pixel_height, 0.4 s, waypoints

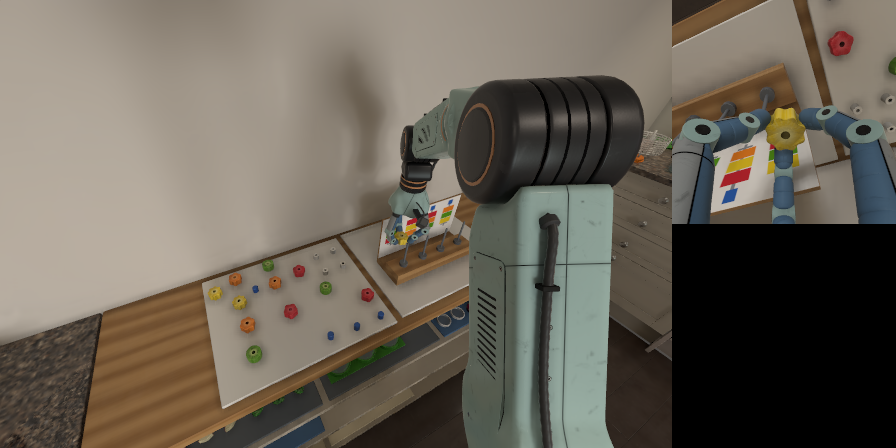R 172 489 545, -1 100 -1, -91 -1 41, 28, tips 0 -22 146, 20 12 146, -19 10 146. Base. Head -27 39. Camera 662, 0 63 77, 100 0 0

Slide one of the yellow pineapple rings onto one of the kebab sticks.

R447212197501471500485t500508497i489494495m511495495 B500500500
